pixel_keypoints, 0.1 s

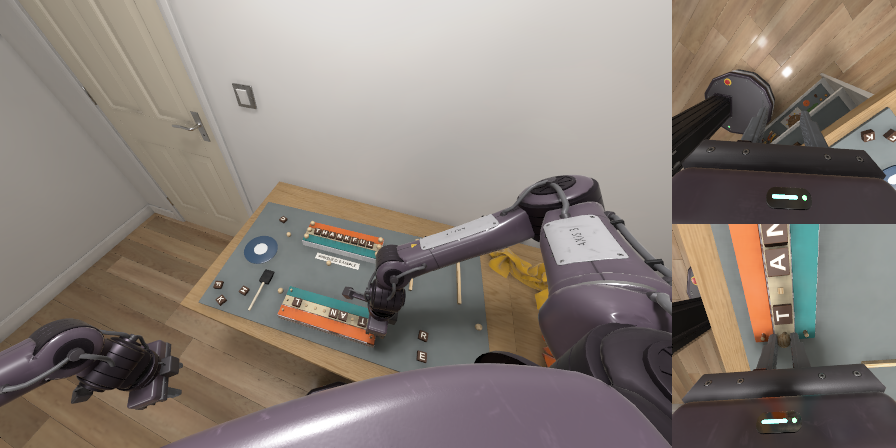R 112 289 675, 0 64 77, 28 -74 61, 18. L -384 372 557, -1 65 76, -35 -72 61, 47. Base. Head -14 50. Camera 1577, 0 -64 -77

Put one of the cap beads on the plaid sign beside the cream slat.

R543626512536653518537642502 L309717500 B500500500
